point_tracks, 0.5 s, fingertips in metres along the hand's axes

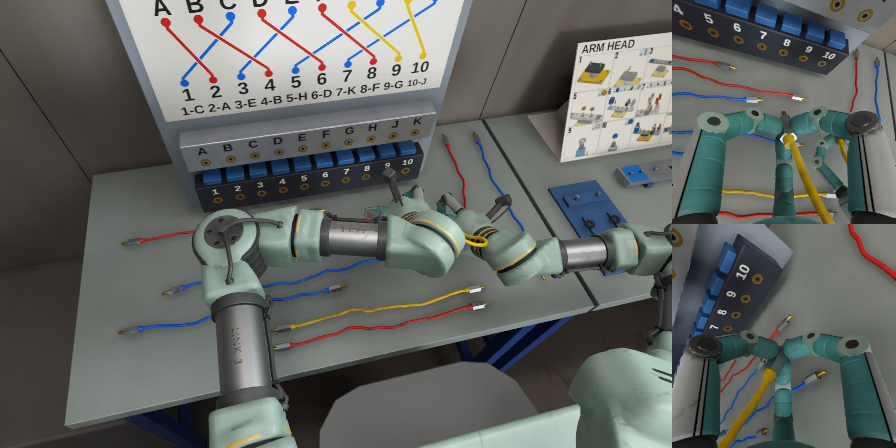R 223 -14 916, -31 -31 90, 24 89 38, 10, tips 0 -15 130, 10 3 131, -12 6 131. L 110 -25 824, -9 -22 97, 60 -79 -13, 9, tips 0 15 130, 10 -5 131, -11 -6 131. Base. Camera 1698, 3 -57 -82
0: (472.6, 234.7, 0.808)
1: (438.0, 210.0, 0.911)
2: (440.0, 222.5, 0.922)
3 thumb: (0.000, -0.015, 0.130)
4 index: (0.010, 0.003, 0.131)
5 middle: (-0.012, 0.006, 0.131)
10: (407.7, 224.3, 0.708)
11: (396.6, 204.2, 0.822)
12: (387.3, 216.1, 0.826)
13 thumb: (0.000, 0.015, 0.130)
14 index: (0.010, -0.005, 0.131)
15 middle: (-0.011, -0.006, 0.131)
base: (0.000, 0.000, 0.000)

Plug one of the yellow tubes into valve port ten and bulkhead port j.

0: (450.7, 229.3, 0.912)
1: (424.5, 189.8, 0.981)
2: (422.7, 196.2, 0.995)
3 thumb: (-0.001, -0.003, 0.122)
4 index: (0.004, 0.002, 0.129)
5 middle: (0.003, -0.009, 0.114)
10: (422.8, 190.9, 0.759)
11: (413.5, 156.5, 0.853)
12: (405.2, 162.3, 0.859)
13 thumb: (0.000, 0.004, 0.124)
14 index: (-0.004, 0.002, 0.119)
15 middle: (0.005, 0.004, 0.119)
